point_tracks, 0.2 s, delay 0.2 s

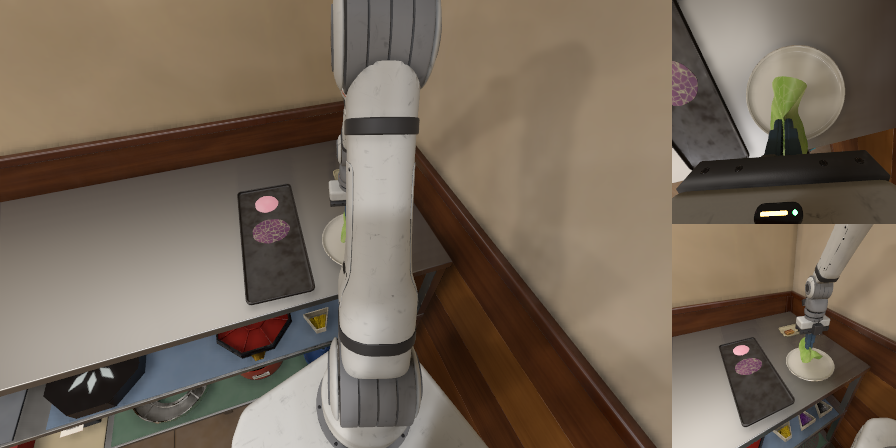R 39 -15 846, 0 65 76, 100 -6 6, 3. Base. Camera 748, 0 -65 -76
0: (351.5, 184.2, 0.755)
1: (345.5, 217.8, 0.845)
2: (354.0, 217.3, 0.846)
base: (0.000, 0.000, 0.000)

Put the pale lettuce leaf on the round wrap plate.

0: (358.6, 189.3, 0.781)
1: (352.6, 221.1, 0.872)
2: (359.8, 221.2, 0.872)
